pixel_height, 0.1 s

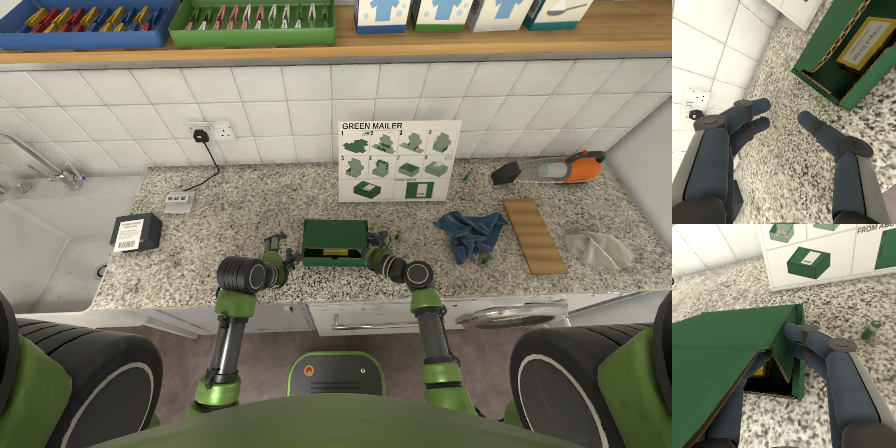R 95 778 398, -20 55 81, 98 16 13, 0, tips 0 -6 143, 12 7 145, -12 10 145. L -148 716 343, 6 55 83, 43 74 -52, 30, tips 0 24 145, 12 -23 147, -12 -23 147. Base. Head 0 60. Camera 895, 0 87 50, 100 0 0

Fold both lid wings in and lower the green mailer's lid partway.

R365238114499499500500t500518490i500483493m500489495 L282243196508522545499t500500500i500500500m500501500 B500500500
